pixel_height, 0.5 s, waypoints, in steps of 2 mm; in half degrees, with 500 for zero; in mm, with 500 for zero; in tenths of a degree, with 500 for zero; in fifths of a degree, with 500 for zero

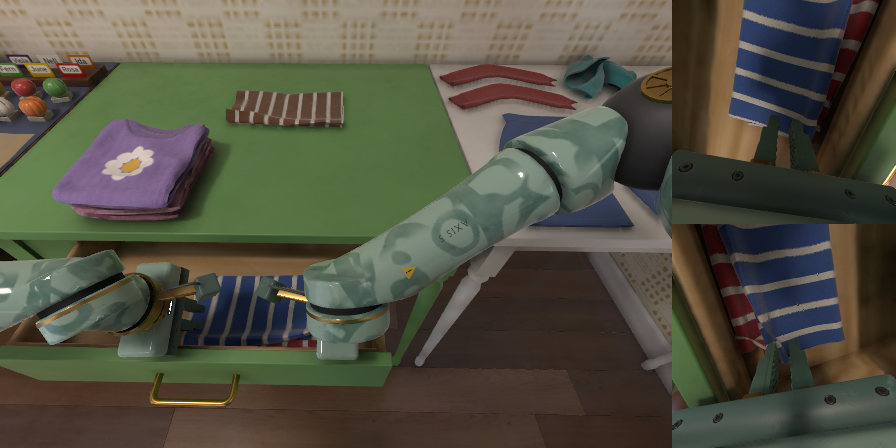R -7 467 197, -8 95 29, 1 -29 96, 14. L -221 467 202, 9 95 30, 2 30 -95, 14. Base. Head 0 50. Camera 1198, 0 77 64, 100 0 0

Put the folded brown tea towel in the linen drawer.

R330308388489499500506 L182306388489501500506 B500500500
